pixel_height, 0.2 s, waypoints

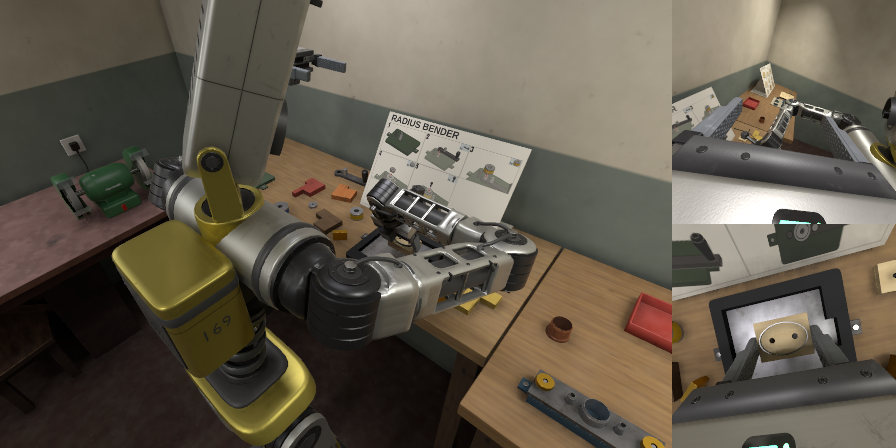R 138 647 734, 29 91 31, 73 0 -69, 70. L -40 225 802, 79 7 -60, -59 -13 -79, 110. Base. Camera 702, -4 62 78, 100 6 0

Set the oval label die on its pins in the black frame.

R401243041499500500487 L323070478 B500500500
